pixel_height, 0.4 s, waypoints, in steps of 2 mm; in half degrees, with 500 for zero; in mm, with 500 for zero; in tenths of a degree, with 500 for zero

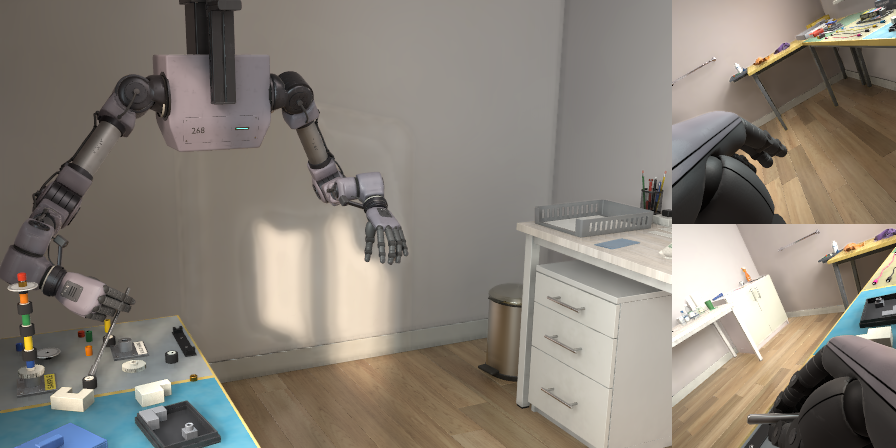R -445 516 1501, 62 53 58, 68 0 -73, 0, tips 15 44 123, 21 54 125, 5 50 125, -12 43 56, -28 40 51. L 105 517 1854, -7 96 -26, -38 22 90, 96, tips 15 12 123, 26 -105 124, 5 -106 125, -16 -106 122, -40 -102 103. Base. Camera 1379, 0 22 97, 100 0 0

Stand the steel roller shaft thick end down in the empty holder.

R130311419467473527500t501505499i500497499m500498499r500499501l500500500 L376257431 B500500500
